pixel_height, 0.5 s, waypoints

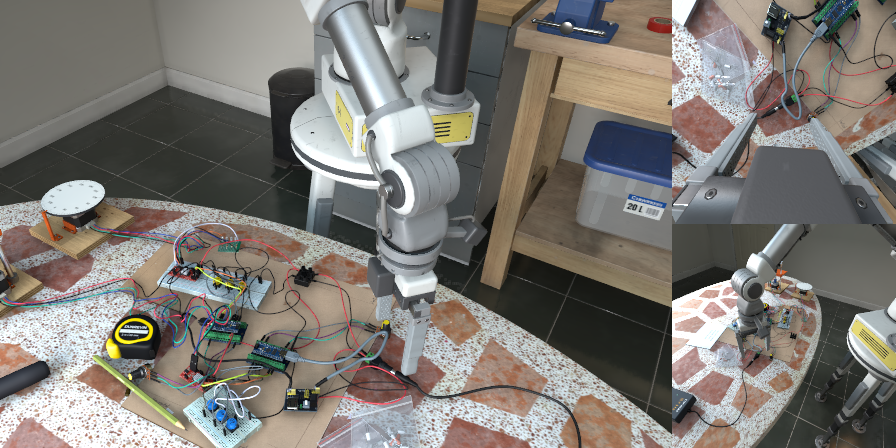R 79 563 490, -2 100 3, -30 -4 95, 78. Camera 625, 0 62 79, 100 -1 0

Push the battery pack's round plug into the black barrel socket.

R392339052502456500500
